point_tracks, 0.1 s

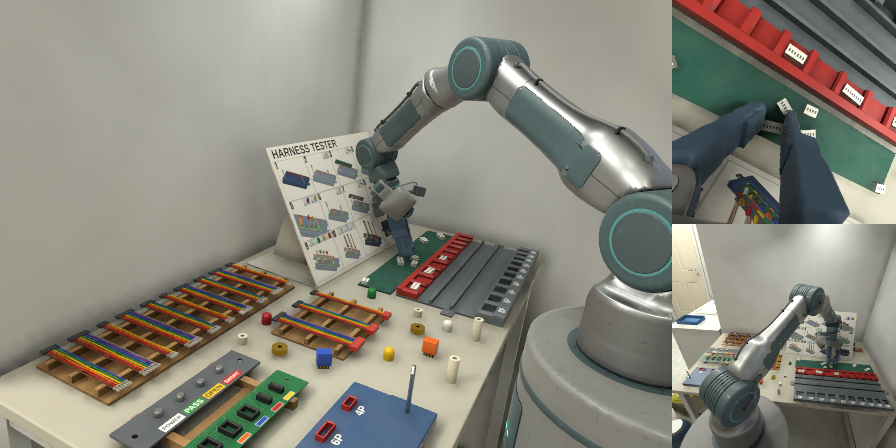R 167 67 1264, 29 95 11, -25 18 -95, 24. Base. Camera 466, 8 -95 -31
0: (390.9, 202.9, 1.251)
1: (406.1, 248.7, 1.285)
2: (403.8, 253.0, 1.243)
base: (0.000, 0.000, 0.000)

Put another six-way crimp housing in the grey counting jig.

0: (392.2, 199.7, 1.249)
1: (407.2, 245.9, 1.280)
2: (405.2, 249.6, 1.244)
